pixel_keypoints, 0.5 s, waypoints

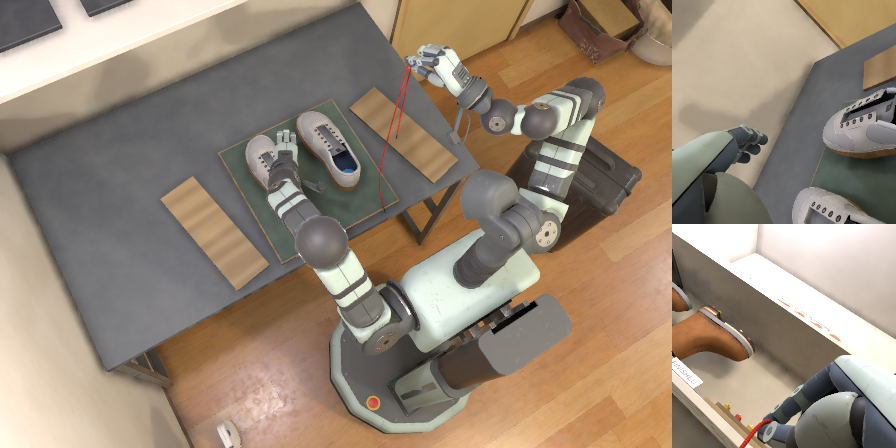R 142 -313 1097, -80 -39 46, -23 -51 -83, 0, tips 13 33 104, 14 41 105, 5 37 56, -9 35 49. L -113 -150 1427, -7 17 98, 2 98 -17, 81, tips 13 31 89, 17 -110 90, 4 -111 91, -10 -111 88. Base. Camera 2260, 6 -35 -94

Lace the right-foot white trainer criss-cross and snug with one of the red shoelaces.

R629280500t500505498i500495498m500500500r500500500 L453386500t500500500i500500500m500500500r500500500 B500500500
